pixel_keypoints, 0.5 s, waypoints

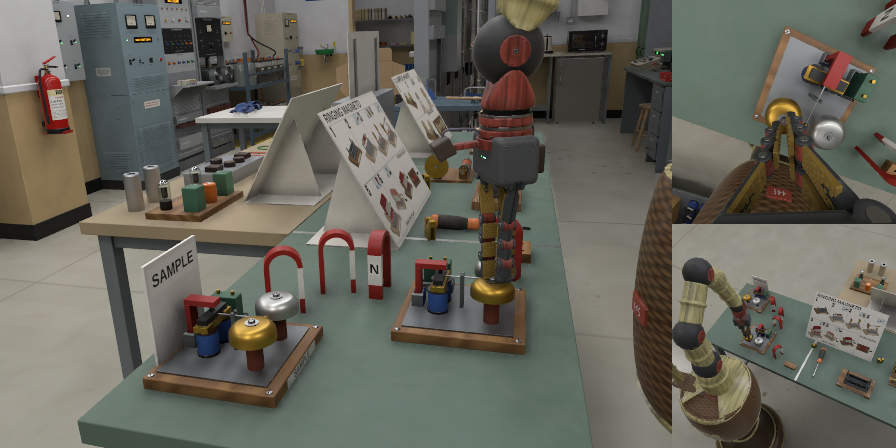R 219 57 779, 5 95 31, -14 -30 95, 6. Base. Camera 400, -5 -95 -31

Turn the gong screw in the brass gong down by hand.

R664431499667571489654554508 B500500500
